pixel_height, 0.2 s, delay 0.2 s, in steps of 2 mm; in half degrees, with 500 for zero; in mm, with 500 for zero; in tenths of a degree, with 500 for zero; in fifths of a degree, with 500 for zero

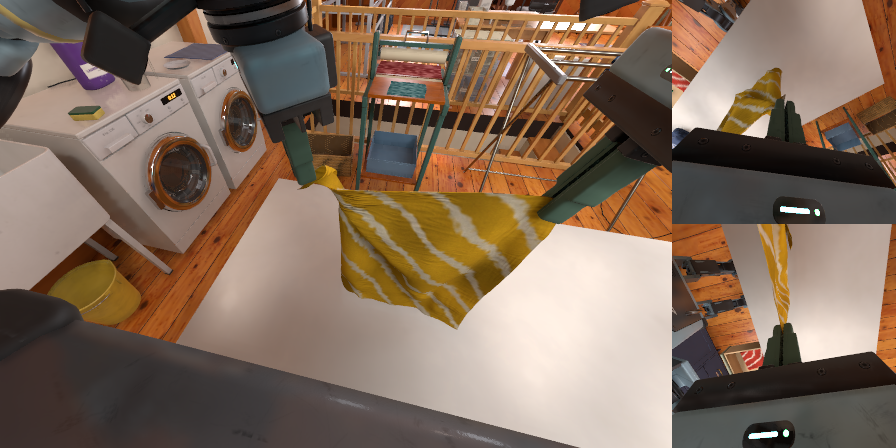R 207 158 155, -16 99 3, 22 1 98, 2. L -36 157 209, 12 99 7, -41 -1 91, 2. Base. Head 12 50. Camera 1317, 0 77 64, 100 0 0

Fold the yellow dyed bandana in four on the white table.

R560202582500501498498 L302170580499502501504 B500500500
